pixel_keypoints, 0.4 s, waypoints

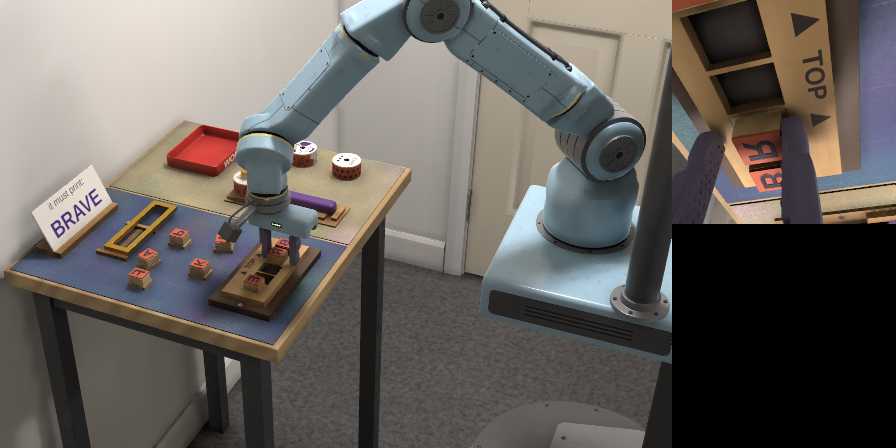R -106 42 1670, 0 83 55, -91 -23 34, 38. Base. Camera 991, 0 -84 -55

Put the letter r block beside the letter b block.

R428433497448535497415522497 B500500500
